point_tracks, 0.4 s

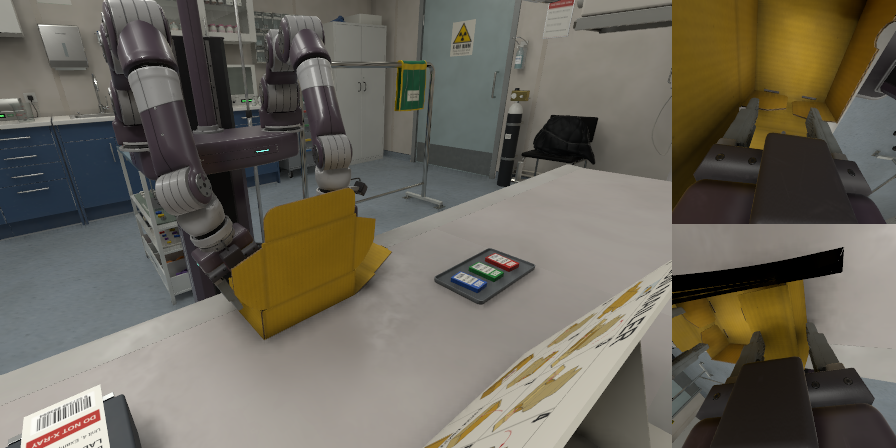R -159 123 651, 32 78 54, -72 57 -39, 60. L 0 69 750, 3 92 38, -62 -28 74, 69. Base. Camera 428, -3 -92 -39
0: (218.0, 240.5, 0.586)
1: (267.4, 274.9, 0.666)
2: (232.4, 302.4, 0.635)
10: (333.3, 202.5, 0.704)
11: (323.1, 247.9, 0.783)
12: (348.4, 262.3, 0.717)
base: (0.000, 0.000, 0.000)

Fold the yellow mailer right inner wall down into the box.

0: (236.3, 242.1, 0.608)
1: (269.8, 288.4, 0.678)
2: (231.5, 307.8, 0.635)
10: (332.9, 209.8, 0.715)
11: (321.9, 253.4, 0.794)
12: (347.1, 268.8, 0.729)
